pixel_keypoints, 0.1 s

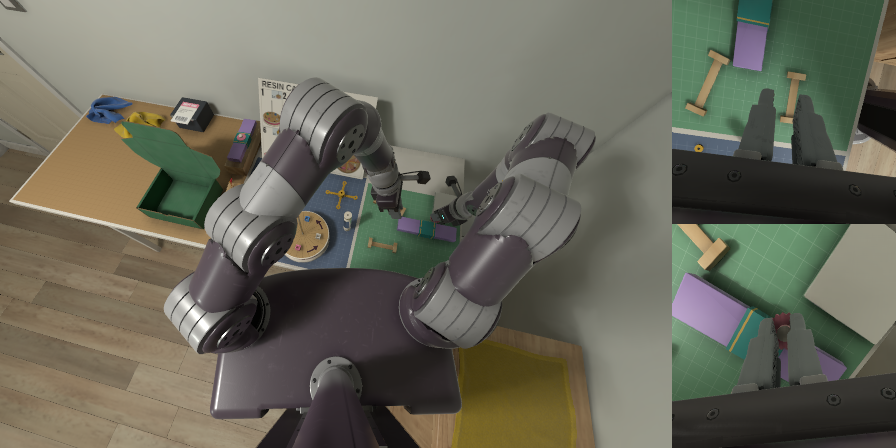R 348 -29 911, -14 13 98, 89 -43 18, 13. L 175 -38 766, 37 47 80, -23 88 -41, 20. Base. Camera 889, 0 -42 -91

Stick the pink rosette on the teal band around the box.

R614487491592497493598493491 L551443500 B500500500
